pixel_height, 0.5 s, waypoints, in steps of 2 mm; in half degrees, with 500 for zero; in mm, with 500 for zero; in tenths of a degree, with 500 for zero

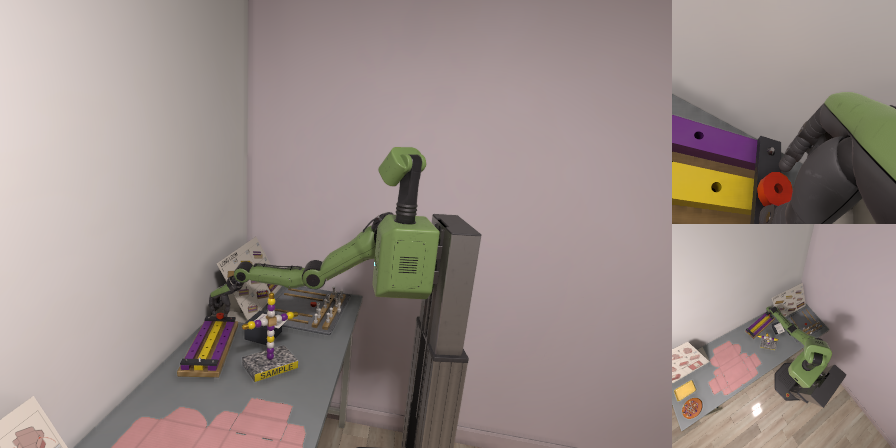R -430 824 1521, 0 100 0, -96 0 29, 21, tips 15 21 125, 15 72 126, 6 44 72, -10 41 65. Base. Camera 895, 2 26 96, 100 -6 0

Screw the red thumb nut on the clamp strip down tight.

R219310041500500500501t500499500i500501499m500500502r500500501 B500500500
